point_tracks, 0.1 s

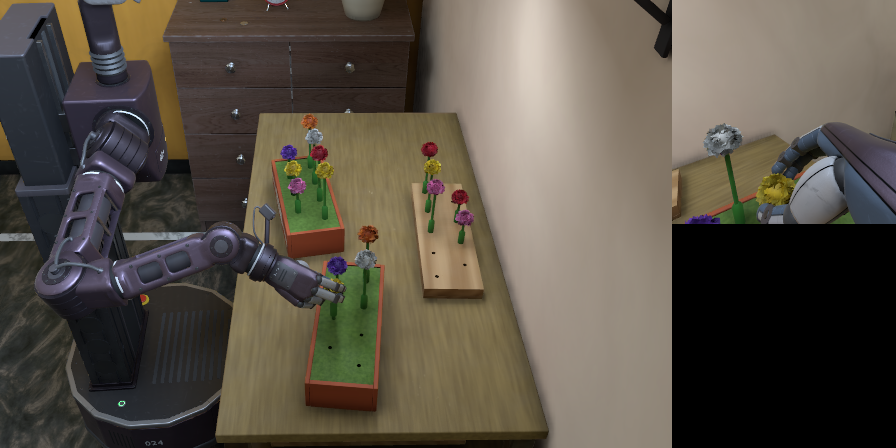R -6 107 1130, 65 29 71, 60 38 -70, 28, tips 14 18 104, 20 57 105, 6 59 105, -8 35 50, -18 34 45. Base. Camera 965, 0 -76 -65
0: (282.0, 269.1, 1.045)
1: (323.3, 279.6, 1.147)
2: (339.9, 292.2, 1.113)
3: (0.014, 0.018, 0.104)
4: (0.020, 0.057, 0.105)
5: (0.006, 0.059, 0.105)
6: (-0.008, 0.035, 0.050)
7: (-0.018, 0.034, 0.045)
base: (0.000, 0.000, 0.000)

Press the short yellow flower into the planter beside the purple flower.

0: (282.2, 271.6, 1.050)
1: (325.9, 283.7, 1.146)
2: (337.1, 292.4, 1.123)
3: (0.015, 0.038, 0.099)
4: (0.019, 0.047, 0.102)
5: (0.005, 0.050, 0.102)
6: (-0.008, 0.036, 0.049)
7: (-0.018, 0.035, 0.044)
